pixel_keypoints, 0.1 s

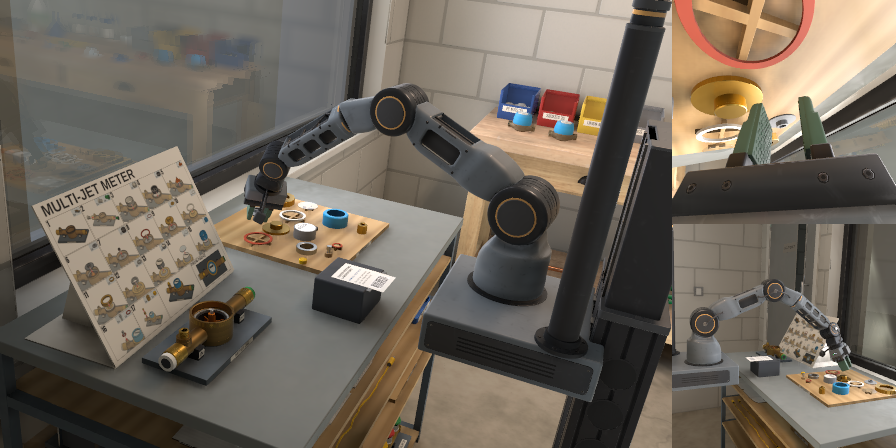R -196 -29 1661, -32 62 71, -94 -16 -29, 30. Base. Camera 694, 10 -92 -38

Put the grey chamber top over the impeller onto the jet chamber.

R434429529431473530413471528 B500500500
